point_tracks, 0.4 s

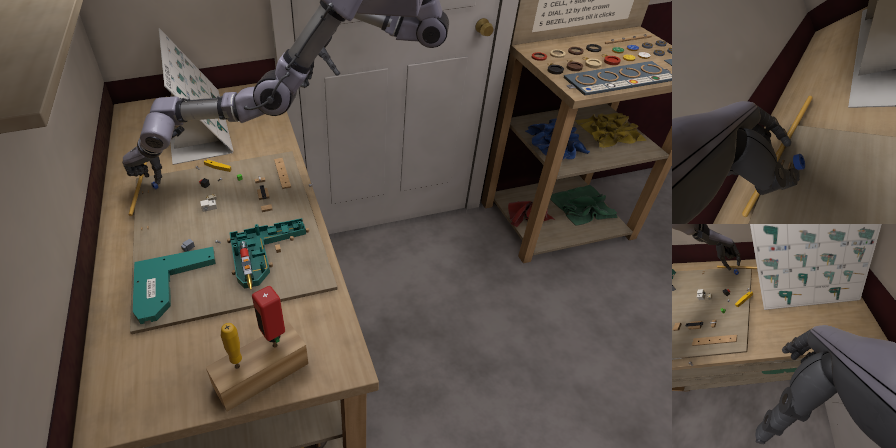R -50 -454 1664, 29 94 18, -89 20 40, 96, tips 15 -12 123, 26 105 124, 5 106 125, -16 106 122, -40 102 103. L -533 -135 1538, 2 72 69, 88 32 -36, 19, tips 15 -23 124, 23 -70 125, 5 -43 74, -11 -40 66, -27 -38 59. Base. Camera 1846, -4 -73 -68
0: (307.4, 38.0, 1.643)
1: (335.5, 71.0, 1.640)
2: (302.6, 82.4, 1.687)
3: (0.015, -0.012, 0.123)
4: (0.026, 0.105, 0.124)
5: (0.005, 0.106, 0.125)
6: (-0.016, 0.106, 0.122)
7: (-0.040, 0.102, 0.103)
10: (138.0, 141.6, 1.455)
11: (154.7, 178.1, 1.531)
12: (144.5, 174.2, 1.545)
13: (0.015, -0.023, 0.124)
14: (0.023, -0.070, 0.125)
15: (0.005, -0.043, 0.074)
16: (-0.011, -0.040, 0.066)
17: (-0.027, -0.038, 0.059)
base: (0.000, 0.000, 0.000)

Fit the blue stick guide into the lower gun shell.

0: (307.3, 38.0, 1.642)
1: (335.4, 71.0, 1.640)
2: (302.5, 82.4, 1.687)
10: (140.3, 148.7, 1.470)
11: (156.5, 184.7, 1.546)
12: (146.8, 180.5, 1.561)
14: (0.022, -0.070, 0.125)
